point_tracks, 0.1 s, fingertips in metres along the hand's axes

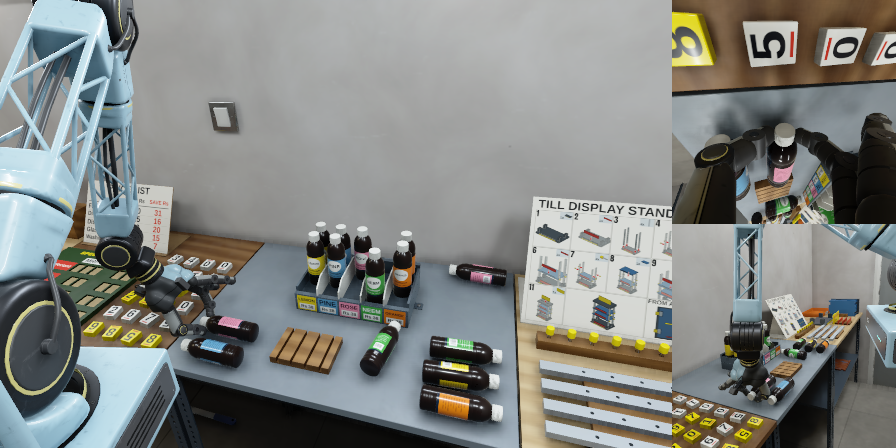R -326 238 1061, 47 70 54, 26 -70 67, 22, tips 0 -23 175, 30 111 168, 0 22 177, -30 117 163. Base. Camera 717, -6 -88 -47
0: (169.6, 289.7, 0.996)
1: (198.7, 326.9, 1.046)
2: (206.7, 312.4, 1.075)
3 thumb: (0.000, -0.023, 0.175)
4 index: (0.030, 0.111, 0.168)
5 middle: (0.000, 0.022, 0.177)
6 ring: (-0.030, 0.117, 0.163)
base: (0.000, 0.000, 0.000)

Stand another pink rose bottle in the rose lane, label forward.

0: (169.5, 286.9, 0.992)
1: (200.1, 321.9, 1.047)
2: (205.4, 312.5, 1.065)
3 thumb: (0.000, -0.016, 0.173)
4 index: (0.030, 0.109, 0.169)
5 middle: (0.000, 0.010, 0.174)
6 ring: (-0.030, 0.109, 0.169)
